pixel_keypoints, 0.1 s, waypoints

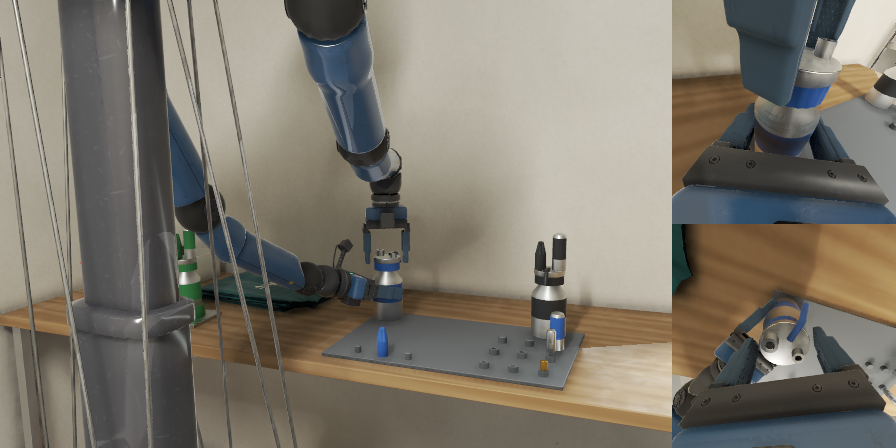R 120 79 1628, 3 99 15, 100 -3 1, 78. L 124 157 1642, 85 16 50, 48 13 -87, 71. Base. Camera 1338, -3 -99 -16

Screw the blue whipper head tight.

R548465499529540497570538501 L508589500560602503541591497 B500500500
